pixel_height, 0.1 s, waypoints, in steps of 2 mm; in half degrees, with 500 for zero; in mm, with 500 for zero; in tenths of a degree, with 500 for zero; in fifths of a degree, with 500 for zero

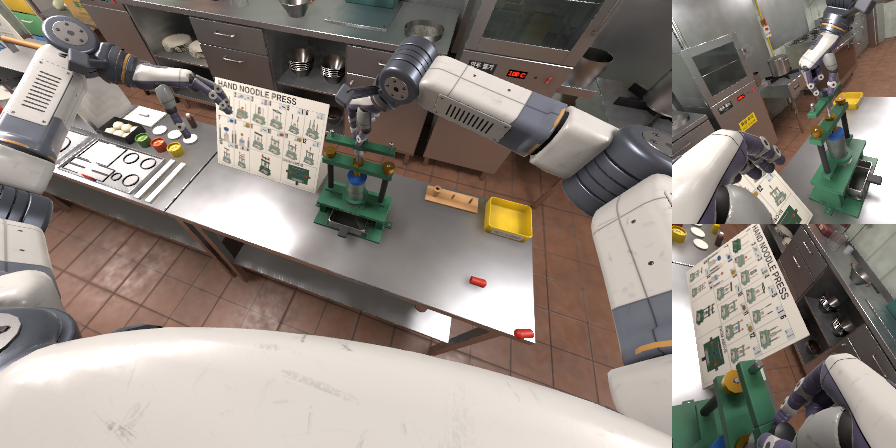R 53 408 504, -1 100 -1, -42 0 91, 4, tips 22 32 124, 16 56 124, 7 45 62, -10 43 56, -22 41 51. L -290 362 501, 39 90 -21, -84 26 -47, 90, tips 15 6 124, 20 -99 125, 4 -99 125, -12 -99 121, -28 -99 105. Base. Head 9 58. Camera 1507, 0 85 53, 100 0 0

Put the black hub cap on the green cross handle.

R358137546498500498496t500499500i500501500m500500500r500500500l500500500 L206119572499499501501t500500500i500499500m500501500l500501500 B500500500 E500500
